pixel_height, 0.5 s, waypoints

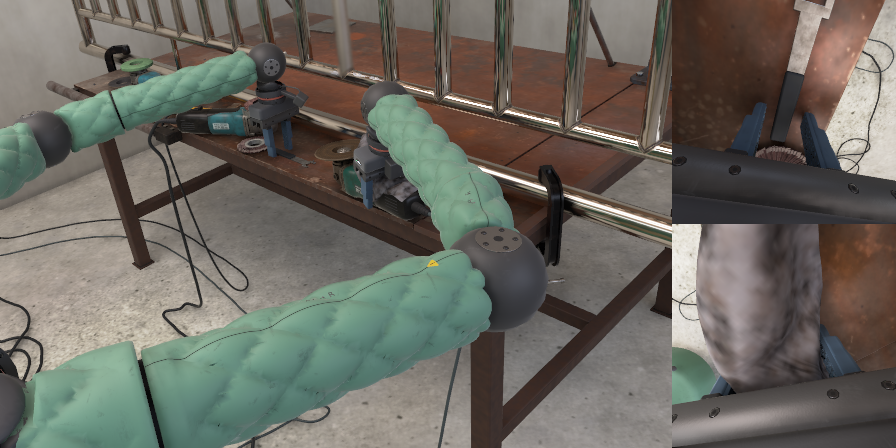R 27 641 1162, -6 97 24, 90 -5 44, 64. L -205 662 1478, 0 100 0, -72 0 -69, 40. Camera 678, -5 51 86, 99 11 0

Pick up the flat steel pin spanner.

R384193039500501500490 L279148013500501500460
